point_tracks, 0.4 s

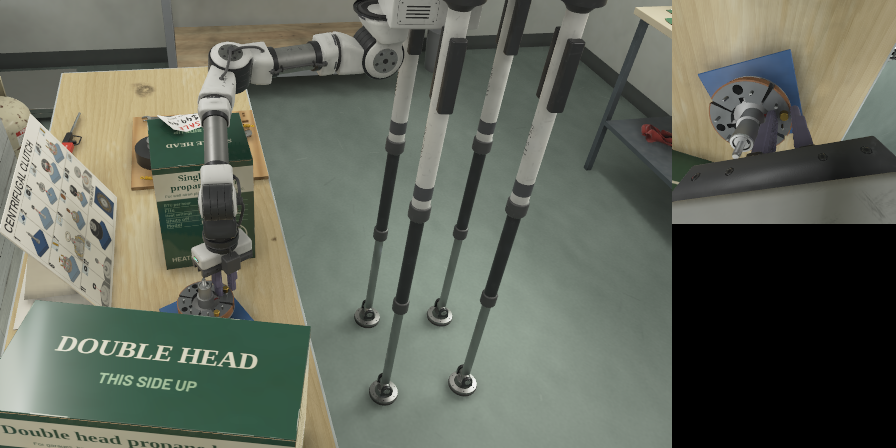R -231 130 1301, -5 76 64, 80 -35 49, 20. Base. Camera 1035, 6 -77 -64
0: (220.7, 242.7, 1.224)
1: (215.9, 289.4, 1.291)
2: (232.6, 281.8, 1.310)
base: (0.000, 0.000, 0.000)

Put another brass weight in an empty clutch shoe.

0: (220.4, 239.0, 1.217)
1: (215.9, 286.0, 1.285)
2: (232.2, 278.6, 1.304)
